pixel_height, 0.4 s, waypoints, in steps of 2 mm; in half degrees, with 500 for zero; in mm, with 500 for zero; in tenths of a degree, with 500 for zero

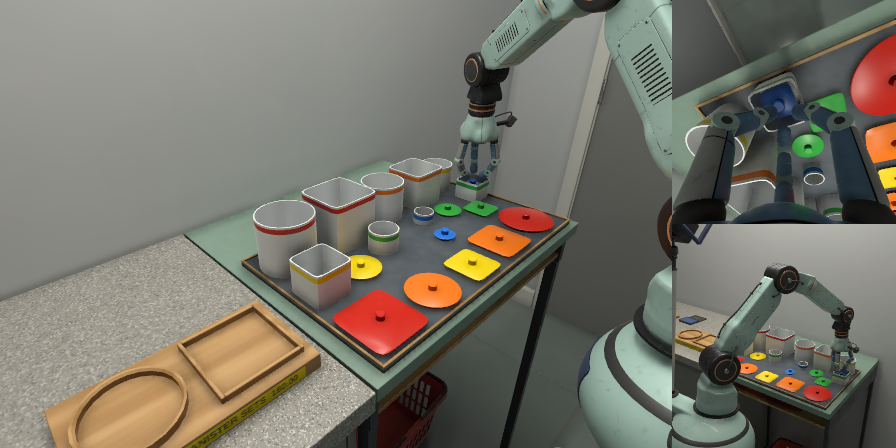R 339 402 1001, 5 100 6, -17 7 -98, 22, tips 0 -18 146, 16 9 146, -17 10 146. Base. Camera 1393, -1 48 88, 100 3 0

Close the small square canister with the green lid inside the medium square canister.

R475173501497532504500t500499501i500500500m501500500 B500500500
